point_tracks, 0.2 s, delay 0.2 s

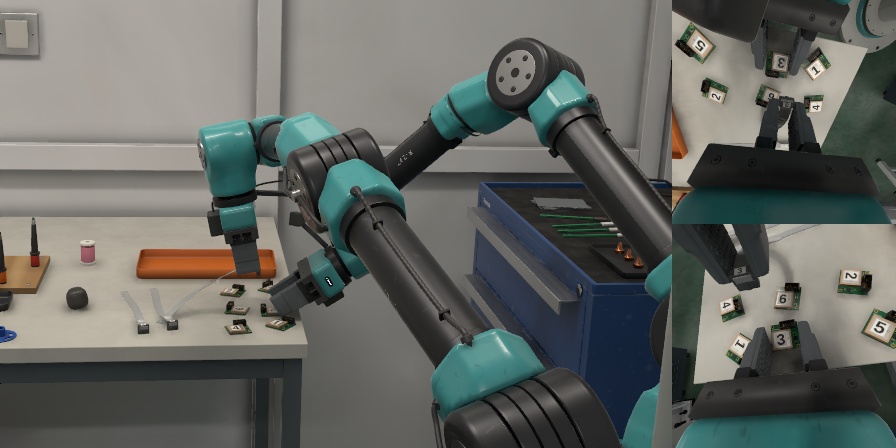R -90 124 1751, -85 52 4, -11 -25 96, 35. L -142 63 1712, 16 95 27, 11 26 -96, 16. Camera 606, 3 -96 -26
0: (342.3, 260.8, 1.746)
1: (281.0, 304.4, 1.725)
2: (278.9, 293.6, 1.777)
10: (232.7, 190.5, 1.680)
11: (246.7, 265.5, 1.695)
12: (246.0, 258.9, 1.730)

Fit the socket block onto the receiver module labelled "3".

0: (342.2, 261.0, 1.746)
1: (280.7, 303.6, 1.729)
2: (279.0, 294.6, 1.773)
10: (235.3, 218.0, 1.709)
11: (249.1, 290.5, 1.729)
12: (248.4, 285.3, 1.755)
